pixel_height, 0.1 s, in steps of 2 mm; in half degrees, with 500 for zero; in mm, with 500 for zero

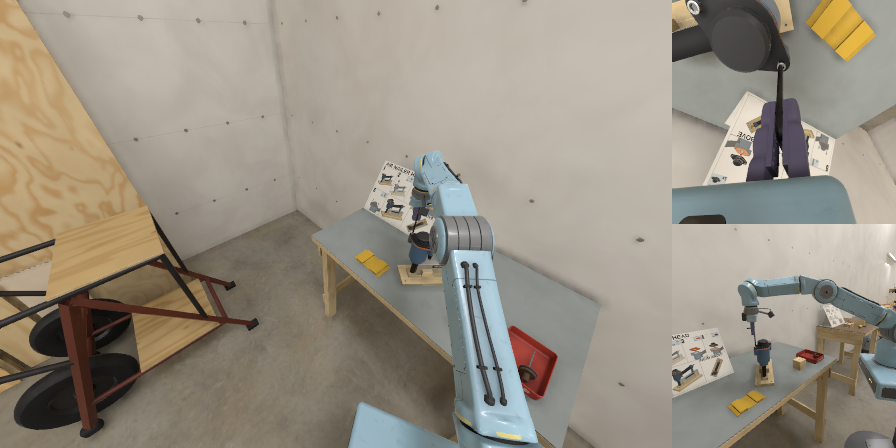R 291 492 650, 0 100 -1, -100 0 0, 4. Camera 1582, 0 63 78, 100 0 0

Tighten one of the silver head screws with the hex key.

R415217543500500500496
